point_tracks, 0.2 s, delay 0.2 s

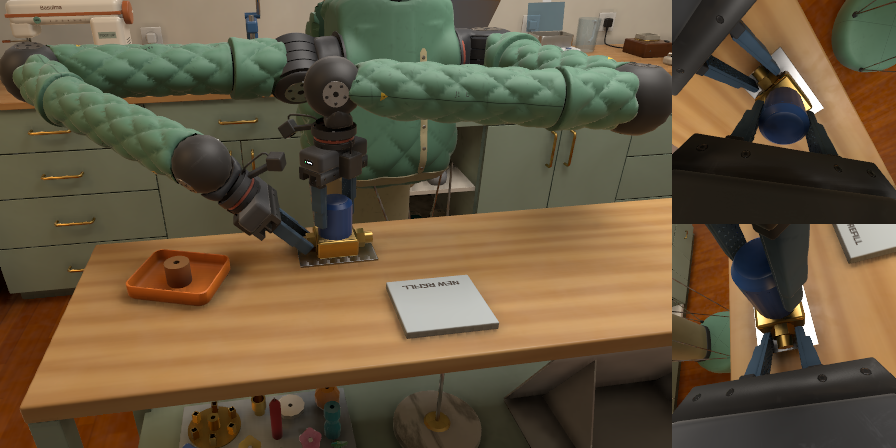R -55 26 905, 71 56 43, 16 47 -87, 32. L -2 -17 892, 1 88 47, 67 -35 65, 56. Base. Camera 478, -1 -88 -47
0: (246.3, 197.1, 0.853)
1: (300.4, 231.4, 0.927)
2: (303.6, 246.6, 0.882)
10: (333.1, 143.3, 0.836)
11: (348.7, 204.9, 0.916)
12: (317.9, 220.4, 0.867)
base: (0.000, 0.000, 0.000)

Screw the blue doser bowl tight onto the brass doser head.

0: (246.5, 197.3, 0.853)
1: (300.9, 233.7, 0.921)
2: (303.2, 244.8, 0.888)
10: (333.1, 143.1, 0.835)
11: (352.2, 210.0, 0.898)
12: (314.7, 214.6, 0.884)
